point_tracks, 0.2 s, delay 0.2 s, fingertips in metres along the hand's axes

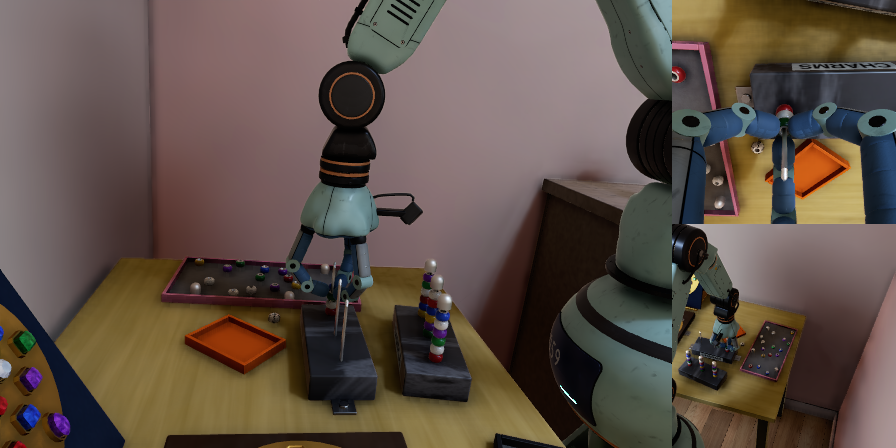R -4 92 634, -8 95 29, -41 24 -88, 10, tips 0 -12 133, 11 6 132, -12 6 133. Base. Camera 1150, 9 -95 -29
0: (340.3, 204.5, 0.598)
1: (336.8, 290.0, 0.647)
2: (327.4, 298.4, 0.621)
3 thumb: (0.000, -0.012, 0.133)
4 index: (0.011, 0.006, 0.132)
5 middle: (-0.012, 0.006, 0.133)
base: (0.000, 0.000, 0.000)

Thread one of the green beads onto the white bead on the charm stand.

0: (340.7, 204.4, 0.598)
1: (338.4, 288.8, 0.651)
2: (326.2, 299.7, 0.617)
3 thumb: (0.000, -0.017, 0.132)
4 index: (0.014, 0.008, 0.132)
5 middle: (-0.015, 0.009, 0.133)
